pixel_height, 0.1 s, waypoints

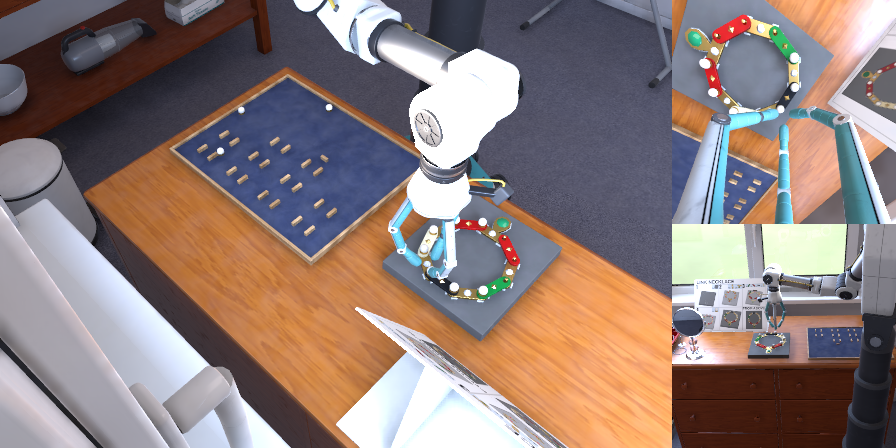R 122 766 544, 0 100 -1, -66 -1 -75, 20, tips 0 -17 199, 14 8 199, -14 8 200. Base. Camera 837, -2 78 63, 100 3 0

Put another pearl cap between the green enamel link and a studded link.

R388246072501487500501t500500500i500500500m499500500 B500499499
